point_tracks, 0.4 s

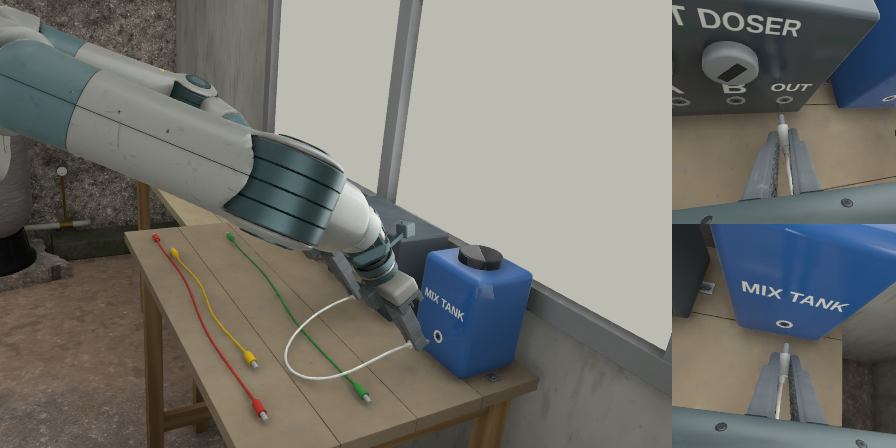R 143 210 1004, 42 77 48, 50 25 -83, 13. L 42 143 1171, 51 80 32, 49 4 -87, 13. Base. Camera 591, 9 -94 -34
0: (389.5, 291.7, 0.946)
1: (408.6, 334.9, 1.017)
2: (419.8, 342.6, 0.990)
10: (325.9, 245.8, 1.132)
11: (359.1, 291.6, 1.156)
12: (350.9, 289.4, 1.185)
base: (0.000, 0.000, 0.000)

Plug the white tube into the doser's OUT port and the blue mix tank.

0: (393.9, 290.4, 0.959)
1: (416.7, 332.5, 1.026)
2: (423.6, 337.1, 1.010)
10: (336.5, 244.7, 1.136)
11: (367.7, 289.9, 1.165)
12: (362.6, 288.6, 1.183)
